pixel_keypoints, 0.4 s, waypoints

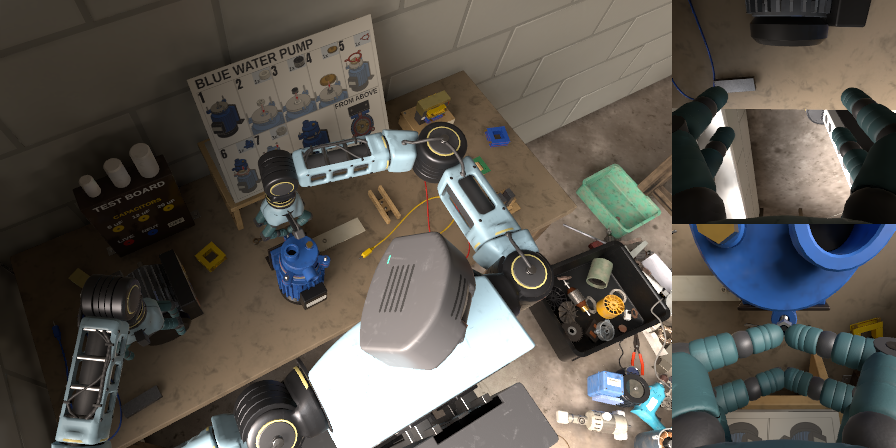R -115 7 1144, -4 45 89, -87 42 -25, 0, tips 19 -8 110, 19 8 109, -19 6 108, -19 -6 108. L -352 210 984, -4 45 89, 88 -41 24, 86, tips 19 51 131, 19 -51 131, -19 -51 131, -19 51 132. Base. Camera 2009, 4 -45 -89

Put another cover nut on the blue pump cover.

R445464500453500501443507499t500497500i500503500m500503500r500497500 L297635500344642501289683499t501499500i500500500m500499500r500501500
